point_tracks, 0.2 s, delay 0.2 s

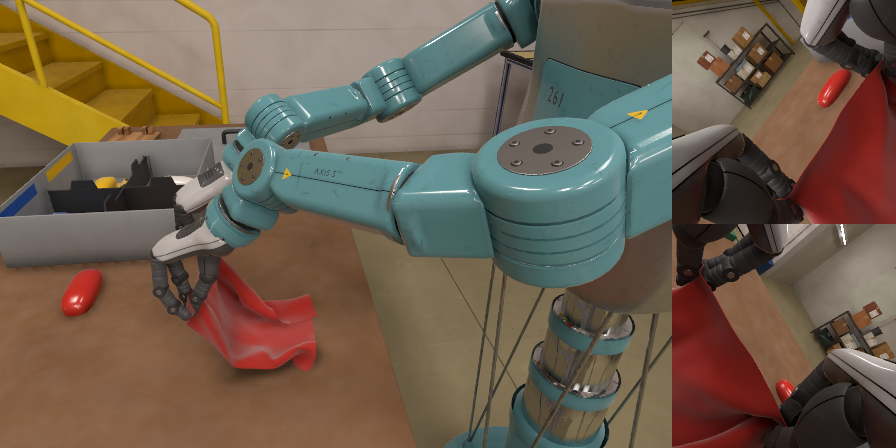R -212 28 743, -17 78 60, -92 9 -38, 0, tips 13 39 125, 18 50 125, 3 47 125. L -190 104 603, -11 90 42, 99 14 -4, 0, tips 14 -42 124, 23 -49 125, 3 -46 125. Base. Camera 510, 0 -88 -48
0: (201.7, 177.2, 0.671)
1: (207.9, 240.1, 0.747)
2: (194.9, 241.4, 0.739)
3: (0.013, 0.039, 0.125)
4: (0.018, 0.050, 0.125)
5: (0.003, 0.047, 0.125)
10: (185.5, 220.0, 0.552)
11: (195.2, 305.0, 0.603)
12: (180.1, 302.8, 0.604)
13: (0.014, -0.042, 0.124)
14: (0.023, -0.049, 0.125)
15: (0.003, -0.046, 0.125)
base: (0.000, 0.000, 0.000)

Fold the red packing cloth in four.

0: (195.0, 178.8, 0.670)
1: (202.1, 241.5, 0.746)
2: (188.7, 242.8, 0.739)
3: (0.017, 0.060, 0.116)
4: (0.019, 0.036, 0.119)
5: (0.004, 0.041, 0.122)
10: (178.2, 221.3, 0.553)
11: (188.2, 306.2, 0.603)
12: (173.1, 303.9, 0.604)
13: (0.017, -0.061, 0.117)
14: (0.020, -0.036, 0.120)
15: (0.005, -0.040, 0.122)
